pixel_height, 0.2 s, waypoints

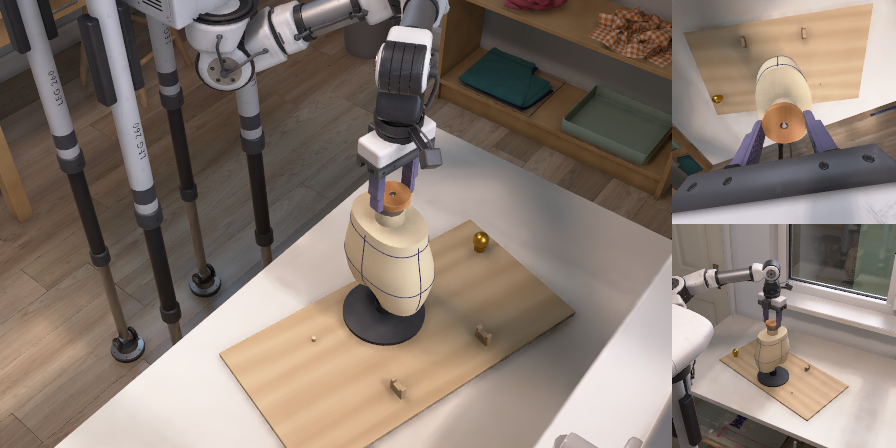R 85 823 876, -1 100 0, -76 -1 -65, 53. Base. Camera 1121, 0 71 70, 100 0 0

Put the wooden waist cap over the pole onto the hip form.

R391195291500500500492 B500500500
